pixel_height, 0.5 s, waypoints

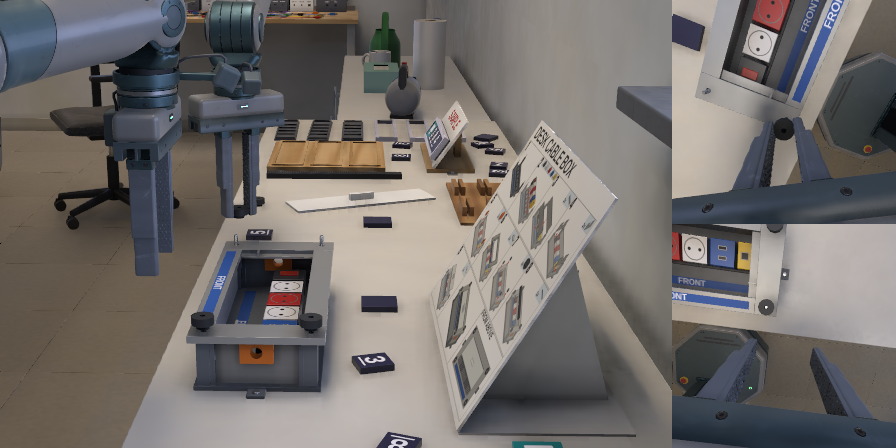R -198 355 1098, 0 100 0, -4 0 -100, 70. L -140 404 1465, 0 100 0, -88 0 -48, 24. Base. Camera 533, 0 28 96, 100 0 0

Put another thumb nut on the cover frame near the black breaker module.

R154252178499499501500 L234217111500500500476 B500500500
